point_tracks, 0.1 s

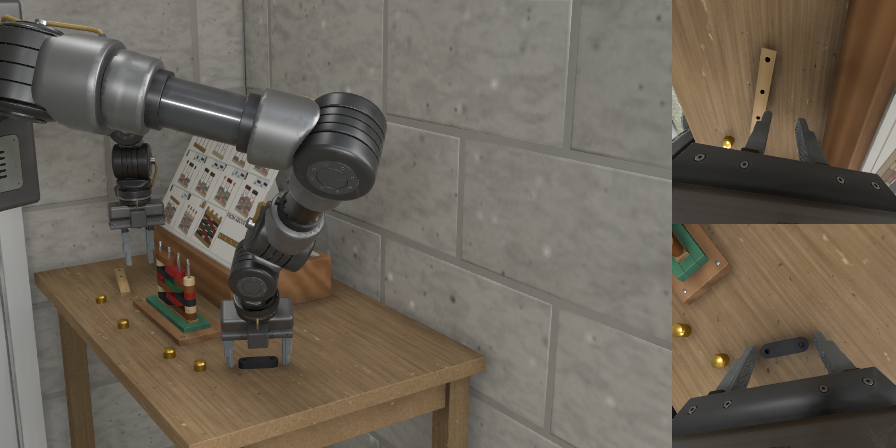R -127 218 1375, -5 73 68, 99 -3 10, 79. L -413 72 1769, 1 96 26, 94 -9 32, 34. Camera 589, -1 -96 -26
0: (255.8, 307.6, 1.293)
1: (226.8, 357.6, 1.370)
2: (287.3, 354.5, 1.380)
10: (134.4, 201.8, 1.737)
11: (151.5, 255.8, 1.777)
12: (125.4, 258.5, 1.760)

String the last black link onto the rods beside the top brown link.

0: (256.2, 307.6, 1.293)
1: (234.9, 357.3, 1.371)
2: (279.5, 354.8, 1.379)
10: (134.3, 201.7, 1.737)
11: (151.4, 255.7, 1.777)
12: (125.3, 258.5, 1.760)
